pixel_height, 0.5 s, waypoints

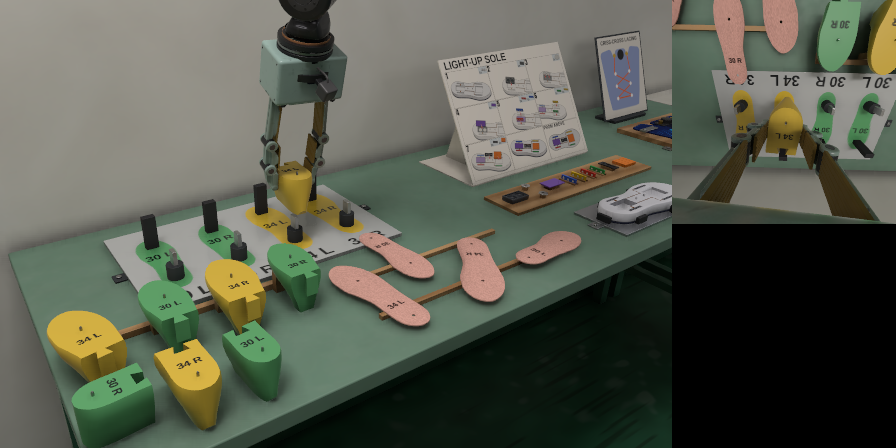R -81 422 1050, -13 97 22, -89 -2 -45, 59. Camera 570, 0 45 89, 100 0 0

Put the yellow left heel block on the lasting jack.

R289173141504491499490
